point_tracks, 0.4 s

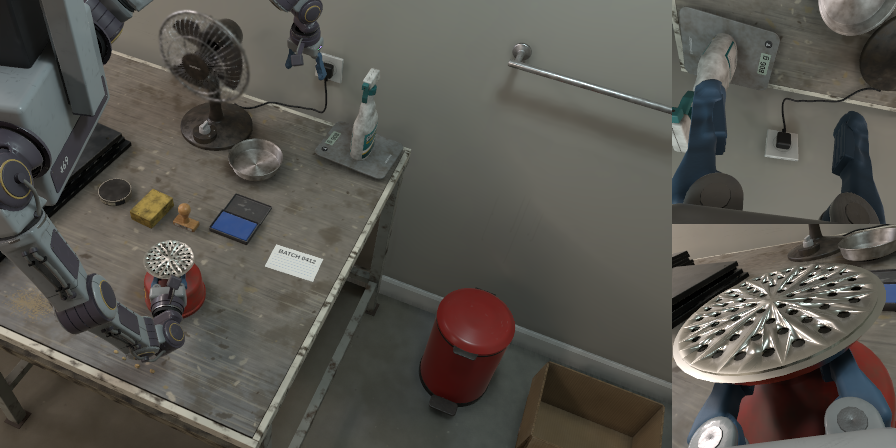R -368 99 1489, -10 -76 65, 99 -3 12, 31. L -72 -371 1598, -2 57 82, -90 -37 23, 72. Base. Camera 1322, 7 -66 -75
0: (166.2, 313.3, 1.411)
1: (157.7, 268.2, 1.486)
2: (181.1, 267.4, 1.492)
10: (304.2, 26.5, 1.500)
11: (287.8, 61.4, 1.609)
12: (322.1, 73.6, 1.588)
base: (0.000, 0.000, 0.000)

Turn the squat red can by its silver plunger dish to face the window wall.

0: (166.8, 313.6, 1.412)
1: (148.7, 268.6, 1.484)
2: (190.9, 267.0, 1.495)
10: (304.2, 26.4, 1.500)
11: (287.9, 61.4, 1.609)
12: (322.1, 73.5, 1.588)
